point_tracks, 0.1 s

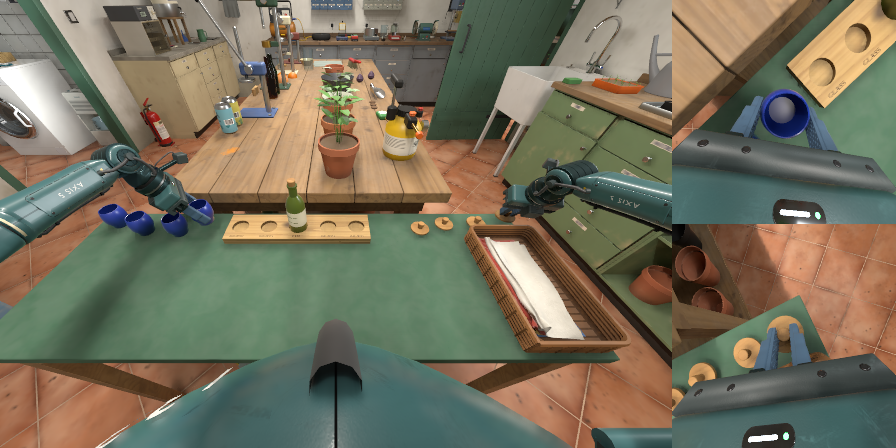R 508 -37 659, 13 27 95, 97 17 -18, 17. L -379 -33 632, 35 46 82, 57 59 -58, 57. Base. Head 0 45. Camera 1297, 0 -71 -71
0: (537.7, 194.4, 0.544)
1: (500.9, 209.5, 0.662)
2: (514.8, 211.5, 0.656)
10: (158.7, 185.9, 0.534)
11: (203.9, 219.2, 0.610)
12: (197.8, 204.1, 0.654)
base: (0.000, 0.000, 0.000)
head: (0.000, 0.785)

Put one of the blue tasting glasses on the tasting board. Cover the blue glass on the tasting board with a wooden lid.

0: (540.2, 190.2, 0.535)
1: (502.3, 206.4, 0.652)
2: (515.0, 207.9, 0.647)
10: (159.2, 189.2, 0.511)
11: (206.0, 223.0, 0.588)
12: (199.8, 207.7, 0.630)
head: (0.002, 0.783)
